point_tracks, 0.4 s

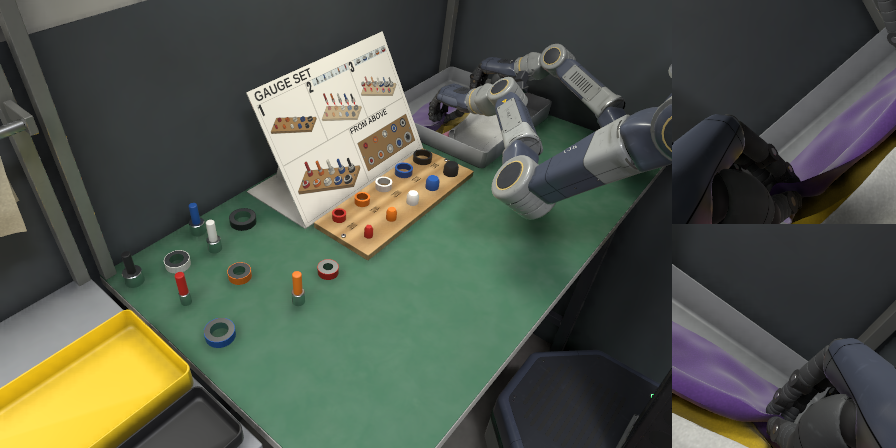R 389 -367 1525, -35 53 77, -68 -71 18, 0, tips 15 40 123, 21 53 126, 6 52 125, -13 52 122, -29 55 110. L 281 -277 1418, -23 47 85, 53 80 -29, 0, tips 16 -41 124, 21 -55 127, 4 -53 125, -13 -53 122, -29 -53 110. Base. Camera 1602, 0 -76 -65
0: (499.9, 58.5, 1.432)
1: (477.4, 93.7, 1.523)
2: (472.2, 88.9, 1.527)
3: (0.015, 0.040, 0.123)
4: (0.021, 0.053, 0.126)
5: (0.006, 0.052, 0.125)
6: (-0.013, 0.052, 0.122)
7: (-0.029, 0.055, 0.110)
10: (463.6, 84.4, 1.316)
11: (445.8, 118.8, 1.415)
12: (441.3, 113.1, 1.421)
13: (0.016, -0.041, 0.124)
14: (0.021, -0.055, 0.127)
15: (0.004, -0.053, 0.125)
16: (-0.013, -0.053, 0.122)
17: (-0.029, -0.053, 0.110)
base: (0.000, 0.000, 0.000)

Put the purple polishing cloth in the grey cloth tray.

0: (502.5, 53.4, 1.421)
1: (486.0, 94.7, 1.507)
2: (469.3, 80.0, 1.519)
3: (0.015, 0.018, 0.125)
4: (0.021, 0.075, 0.126)
5: (0.004, 0.075, 0.125)
6: (-0.012, 0.075, 0.121)
7: (-0.028, 0.075, 0.110)
10: (466.0, 79.3, 1.304)
11: (453.5, 121.0, 1.396)
12: (439.1, 103.5, 1.415)
13: (0.015, -0.019, 0.124)
14: (0.021, -0.075, 0.125)
15: (0.004, -0.074, 0.125)
16: (-0.013, -0.075, 0.122)
17: (-0.027, -0.076, 0.109)
